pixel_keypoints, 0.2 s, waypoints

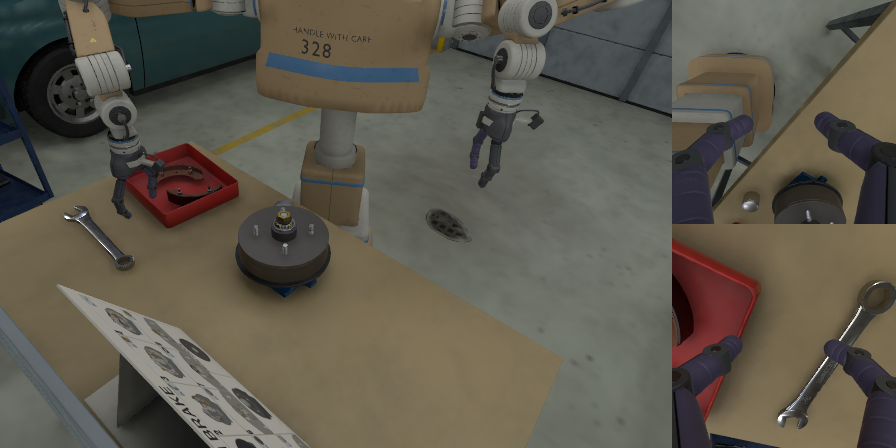R -455 -49 999, -9 76 65, -35 58 -73, 67, tips 0 -42 146, 0 41 146. L 304 -112 915, -8 76 65, 2 65 -76, 50, tips 0 33 146, 0 -33 147. Base. Camera 744, 8 -75 -65

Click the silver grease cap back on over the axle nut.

R326397518344445520327481514t500500500i500500500 L659343500i500500500 B500500500
